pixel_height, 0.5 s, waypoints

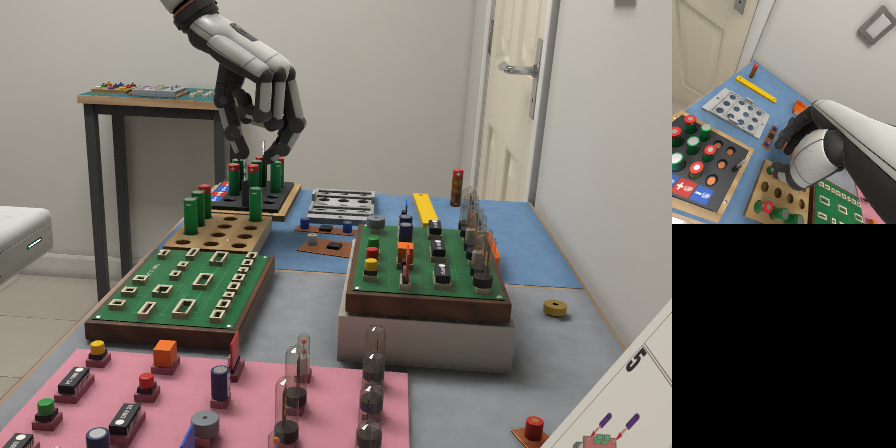R -108 214 1022, 0 100 0, 99 0 -14, 24, tips 21 44 176, 33 89 178, 8 89 177, -14 58 93, -31 55 85. Base. Camera 338, 1 31 95, 100 -4 0

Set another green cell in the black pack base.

R254169096499494499501t500500500i500500500m500500500r500500501l501500499 B500500500
